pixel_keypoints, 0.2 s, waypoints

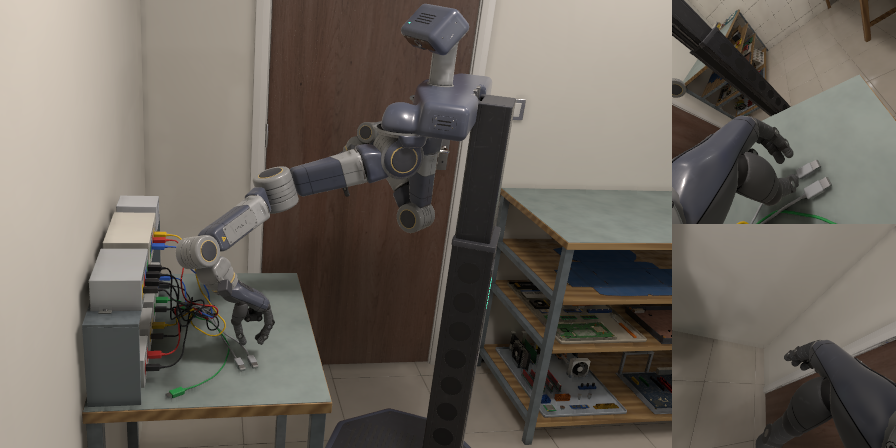R -20 -111 2238, -8 93 36, -95 -18 26, 96, tips 15 -12 123, 21 106 124, 4 106 125, -13 107 122, -28 104 102. L -183 247 1478, -7 94 33, -91 8 -41, 21, tips 15 -29 125, 23 -65 125, 6 -65 125, -10 -40 66, -22 -39 60. Base. Camera 834, 8 -93 -36

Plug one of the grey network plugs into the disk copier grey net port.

R496396500510452500476444500 L418598502408674503423671502t500500499i500499500m500500500r500500501l500500501 B500500500
